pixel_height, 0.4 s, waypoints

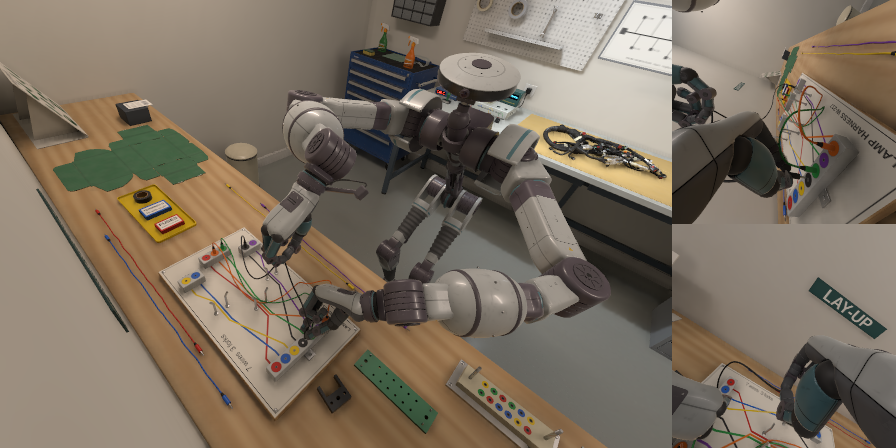R -62 519 441, -10 99 -10, -68 -14 -72, 0, tips 24 51 134, 28 65 135, 9 56 79. L 9 675 367, -52 79 -31, 72 21 -67, 0, tips 20 -45 154, 25 -65 155, 8 -56 79. Base. Camera 777, 7 67 74, 99 -11 0

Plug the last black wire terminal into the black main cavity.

R281259258t504522486i504481487m500500500 L306329096t502489497i501510497m500500500 B500500500
